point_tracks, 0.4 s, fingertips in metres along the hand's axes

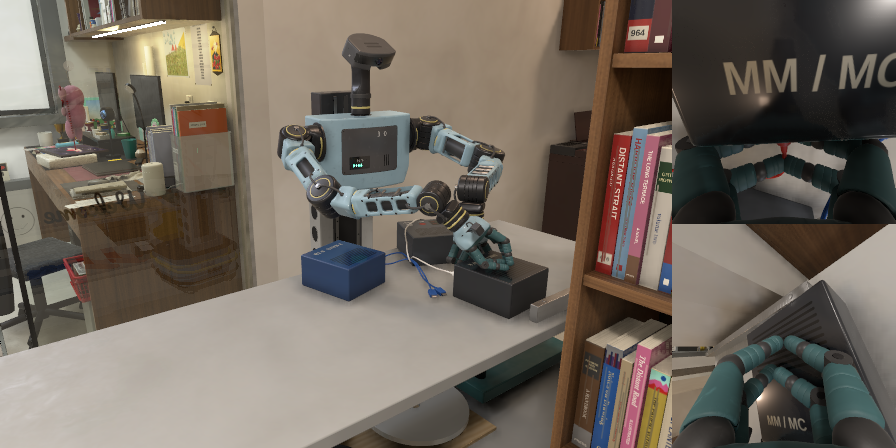R 388 91 1222, 73 69 -1, -69 73 -5, 0, tips 19 -8 131, 19 8 131, -19 -5 127, -19 -15 133. L 346 124 1368, 2 96 28, -82 18 -55, 6, tips 19 10 106, 19 -12 108, -19 -5 108, -19 5 107. Base. Camera 559, -2 -95 -30
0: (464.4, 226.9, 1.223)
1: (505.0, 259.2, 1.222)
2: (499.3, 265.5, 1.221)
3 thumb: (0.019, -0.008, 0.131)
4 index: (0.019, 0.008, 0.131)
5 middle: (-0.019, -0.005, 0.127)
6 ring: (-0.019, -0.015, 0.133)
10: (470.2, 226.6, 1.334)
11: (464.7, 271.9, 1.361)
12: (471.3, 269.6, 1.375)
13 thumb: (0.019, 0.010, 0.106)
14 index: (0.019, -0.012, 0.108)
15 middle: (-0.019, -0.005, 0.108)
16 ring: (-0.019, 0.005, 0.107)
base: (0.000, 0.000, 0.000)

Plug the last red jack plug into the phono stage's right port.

0: (469.0, 229.1, 1.233)
1: (509.7, 260.9, 1.231)
2: (504.0, 267.2, 1.230)
5 middle: (-0.019, 0.019, 0.135)
6 ring: (-0.019, -0.008, 0.131)
10: (473.8, 226.3, 1.339)
11: (468.9, 271.1, 1.368)
12: (474.1, 269.4, 1.378)
13 thumb: (0.019, -0.007, 0.090)
14 index: (0.019, 0.013, 0.079)
15 middle: (-0.019, 0.019, 0.077)
16 ring: (-0.019, -0.018, 0.077)
base: (0.000, 0.000, -0.003)
